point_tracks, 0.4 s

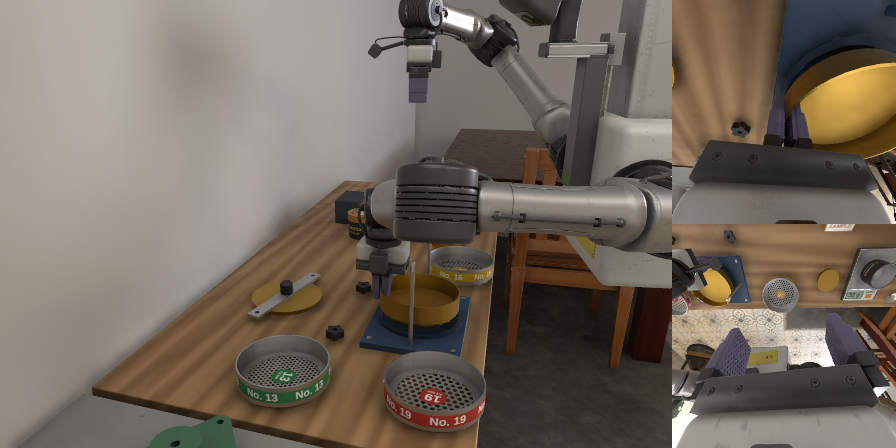R 183 -288 1164, 2 95 33, 15 -32 93, 94. L 92 131 1032, 1 94 33, 95 9 -29, 5. Base. Camera 524, -2 -95 -33
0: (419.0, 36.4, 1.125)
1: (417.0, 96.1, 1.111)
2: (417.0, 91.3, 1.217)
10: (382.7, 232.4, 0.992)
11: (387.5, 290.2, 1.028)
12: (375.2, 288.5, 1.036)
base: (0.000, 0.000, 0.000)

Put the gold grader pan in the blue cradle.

0: (418.9, 36.4, 1.125)
1: (416.9, 96.1, 1.111)
2: (417.0, 91.3, 1.217)
10: (382.9, 235.7, 0.996)
11: (387.0, 293.1, 1.032)
12: (377.1, 291.8, 1.038)
